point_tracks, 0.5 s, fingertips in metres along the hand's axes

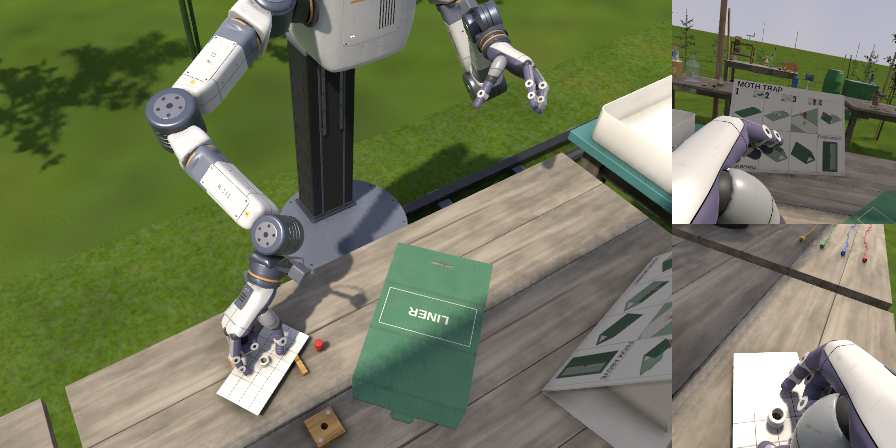R -129 235 997, 24 87 43, -83 42 -38, 34, tips 15 12 124, 15 79 125, 6 43 74, -10 41 65, -21 39 59. L 337 -239 1132, -27 96 -13, -78 -13 61, 96, tips 15 12 123, 21 -106 124, 4 -106 125, -13 -107 122, -28 -104 102. Base. Camera 923, -1 -67 -74
0: (239.0, 302.4, 0.945)
1: (274.2, 350.2, 1.007)
2: (247.2, 366.0, 0.987)
3 thumb: (0.015, 0.012, 0.124)
4 index: (0.015, 0.079, 0.125)
5 middle: (0.006, 0.043, 0.074)
6 ring: (-0.010, 0.041, 0.065)
7 little: (-0.021, 0.039, 0.059)
10: (518.6, 46.7, 1.148)
11: (477.8, 102.0, 1.168)
12: (534.1, 102.1, 1.097)
13 thumb: (0.015, 0.012, 0.123)
14 index: (0.021, -0.106, 0.124)
15 middle: (0.004, -0.106, 0.125)
16 ring: (-0.013, -0.107, 0.122)
17 little: (-0.028, -0.104, 0.102)
base: (0.000, 0.000, 0.000)

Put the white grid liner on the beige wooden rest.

0: (239.2, 302.8, 0.945)
1: (271.7, 352.1, 1.005)
2: (250.0, 364.7, 0.989)
3 thumb: (0.015, 0.019, 0.124)
4 index: (0.015, 0.075, 0.126)
6 ring: (-0.010, 0.040, 0.065)
10: (518.6, 46.8, 1.148)
11: (477.8, 102.1, 1.168)
12: (534.1, 102.2, 1.097)
